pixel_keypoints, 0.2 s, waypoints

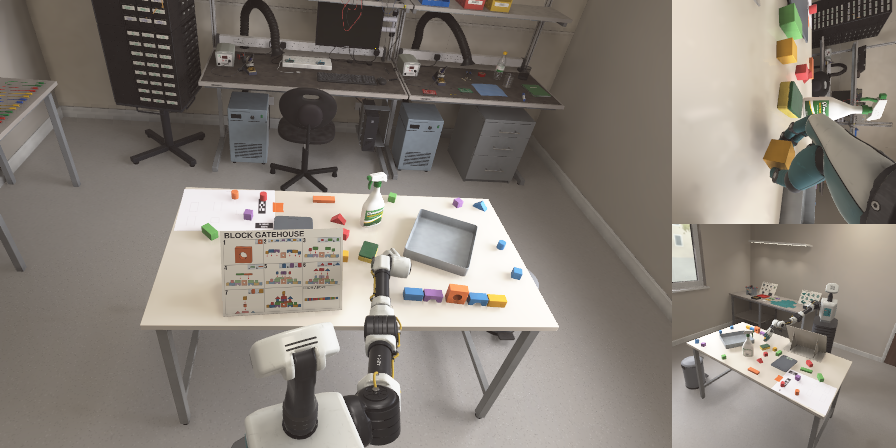R 229 176 1747, 42 37 83, -62 -55 56, 30, tips 15 23 125, 24 69 126, 6 69 126, -10 40 60, -21 40 55. Base. Camera 1256, 10 -77 -63

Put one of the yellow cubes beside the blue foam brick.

R553544483567564483561556479t500510498i500495499m500493498r500500498l500500499 B500500500
